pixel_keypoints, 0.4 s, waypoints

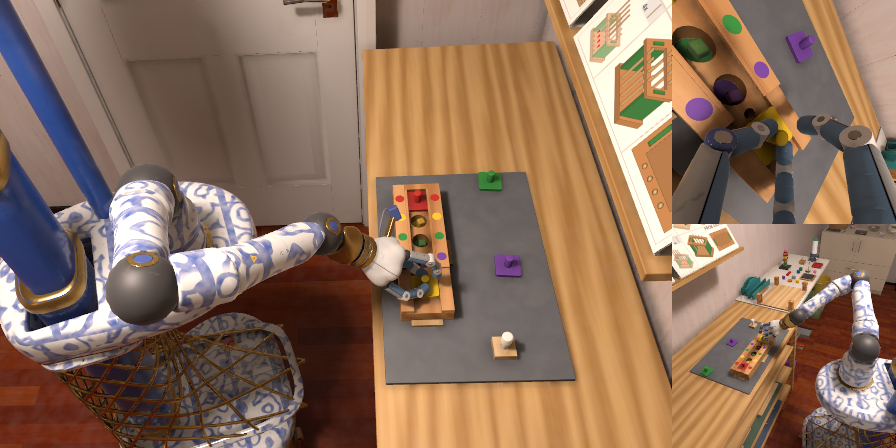R 169 102 1191, 78 34 53, 33 49 -80, 20, tips 0 -16 148, 20 12 146, -13 8 147. Base. Camera 1093, -6 -61 -79

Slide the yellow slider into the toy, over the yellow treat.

R546548498586574497592586507t500504498i500500500m506493496 B500500500
